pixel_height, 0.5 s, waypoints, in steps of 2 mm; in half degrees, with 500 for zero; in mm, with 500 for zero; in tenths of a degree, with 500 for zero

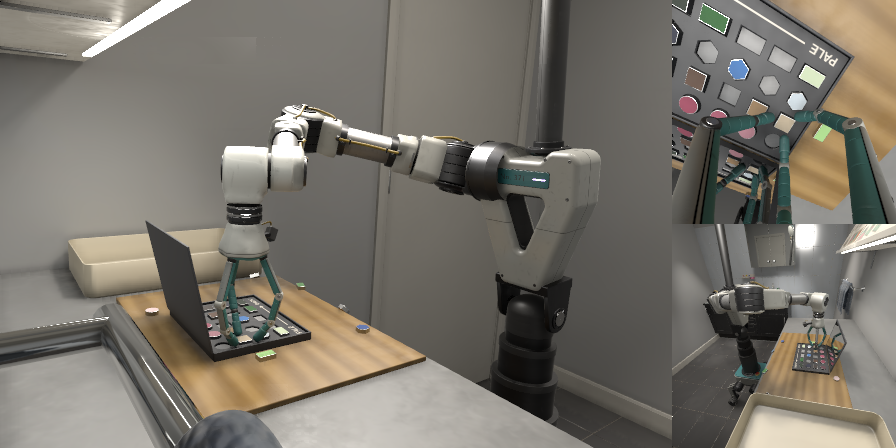R -149 356 821, 0 100 0, 55 0 -84, 33, tips 0 -22 199, 20 12 199, -20 12 199. Base. Camera 1228, 1 18 98, 100 -4 0

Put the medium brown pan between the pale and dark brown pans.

R242329440500500500501t500499501i500500500m500500500 B500501500
